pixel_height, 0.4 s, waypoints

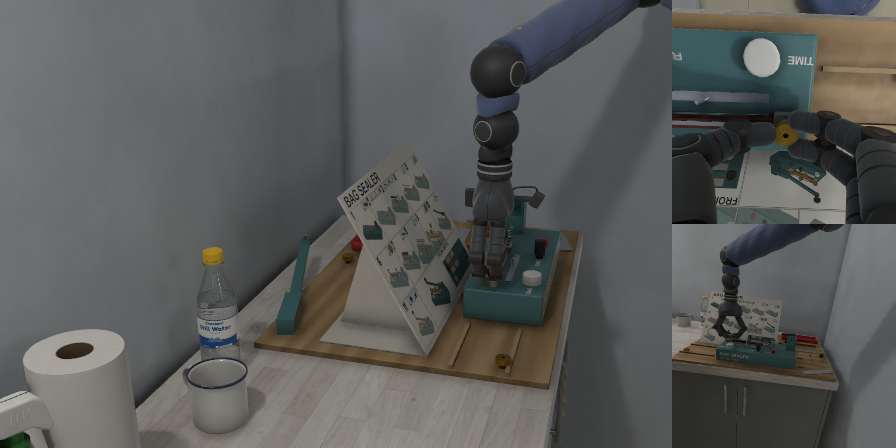R 265 560 1369, 0 100 0, -35 0 -94, 10, tips 0 -19 158, 15 13 159, -15 15 160. Base. Camera 657, -1 32 95, 100 3 0

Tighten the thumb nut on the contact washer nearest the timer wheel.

R491271097500519501490t500512494i500492495m500490495 B500500500
